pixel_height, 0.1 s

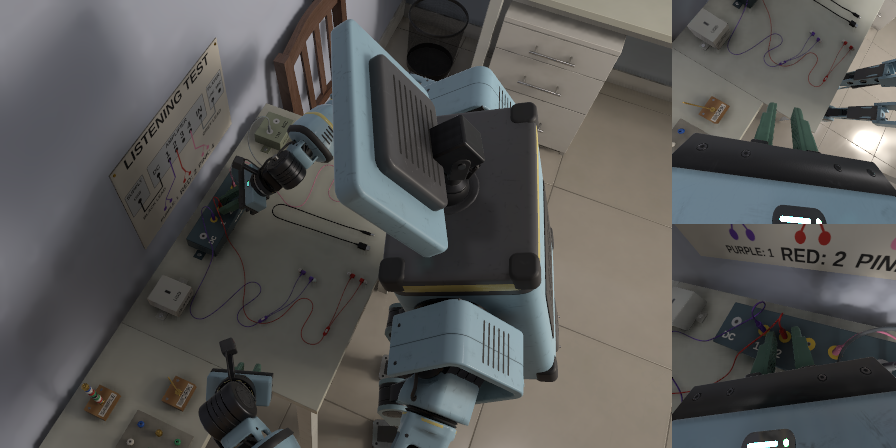R -246 1346 850, -77 63 -7, -10 -1 99, 22. L -138 1197 381, 4 81 58, 100 0 -7, 22. Base. Camera 1400, 2 86 51, 100 -2 0

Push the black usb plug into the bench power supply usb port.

R226202061 L248369203 B500500500
